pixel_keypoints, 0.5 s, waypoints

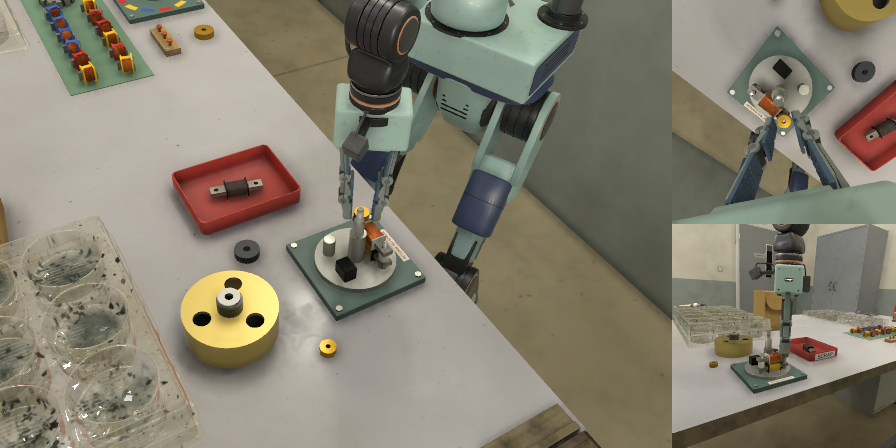R 38 -29 972, -5 70 71, -100 -6 -1, 28. Base. Camera 755, 5 -70 -71

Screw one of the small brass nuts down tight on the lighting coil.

R533370499532453515519484483 B500500500
